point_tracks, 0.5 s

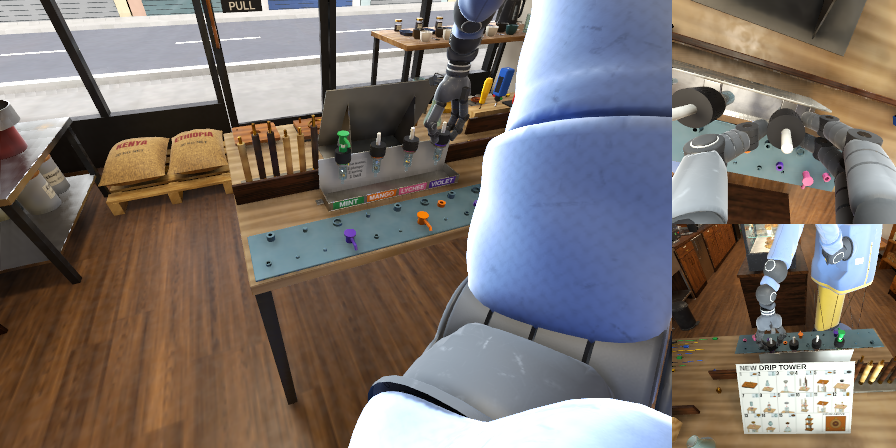R 330 -277 936, 2 73 68, 85 -37 37, 39, tips 0 -31 176, 15 31 178, -15 30 178. Base. Camera 1374, 0 -75 -66
0: (450.8, 94.2, 0.853)
1: (434.5, 136.2, 0.925)
2: (448.1, 131.3, 0.946)
3: (0.000, -0.031, 0.176)
4: (0.015, 0.031, 0.178)
5: (-0.015, 0.030, 0.178)
base: (0.000, 0.000, 0.000)

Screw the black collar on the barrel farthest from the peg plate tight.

0: (449.0, 93.5, 0.860)
1: (434.3, 132.0, 0.948)
2: (447.7, 134.7, 0.930)
3: (0.000, -0.018, 0.172)
4: (0.015, 0.022, 0.176)
5: (-0.015, 0.023, 0.176)
